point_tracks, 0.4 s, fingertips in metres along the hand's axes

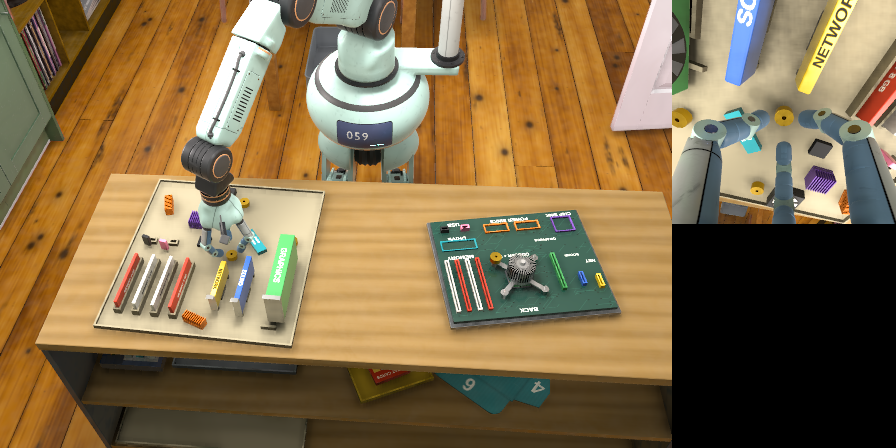R -234 45 1489, 5 67 74, -96 -18 23, 35, tips 0 -26 147, 22 13 147, -22 13 147. Base. Camera 1176, -4 -67 -74
0: (218.3, 205.7, 1.401)
1: (239.8, 246.1, 1.483)
2: (216.6, 241.3, 1.496)
3 thumb: (0.000, -0.026, 0.147)
4 index: (0.022, 0.013, 0.147)
5 middle: (-0.022, 0.013, 0.147)
base: (0.000, 0.000, 0.000)

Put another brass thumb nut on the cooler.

0: (219.5, 208.2, 1.407)
1: (240.1, 248.3, 1.490)
2: (216.9, 243.3, 1.502)
5 middle: (-0.023, 0.013, 0.147)
